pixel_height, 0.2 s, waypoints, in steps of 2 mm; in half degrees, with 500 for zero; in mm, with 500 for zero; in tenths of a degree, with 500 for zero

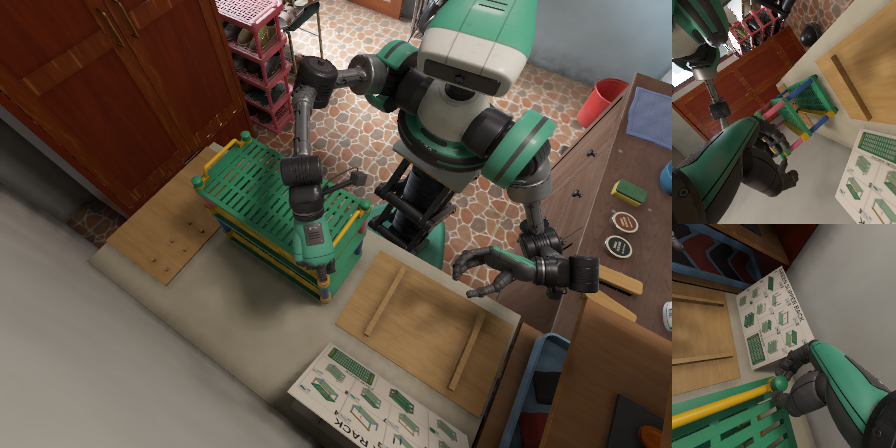R -25 666 253, -3 100 2, 22 3 -98, 20, tips 14 29 125, 24 64 126, 6 64 126, -10 43 56, -22 42 51. L 292 706 217, -87 22 -44, 38 -27 -89, 34, tips 15 -22 124, 21 -71 125, 4 -71 125, -13 -72 121, -27 -74 109. Base. Camera 1820, 1 89 46, 100 -1 0

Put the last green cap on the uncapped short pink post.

R321260577500500500503t500498499i500502499m500502499r500500500l500500500 L464283557500500500499t500500499i500500500m500500499l500500500 B500500500
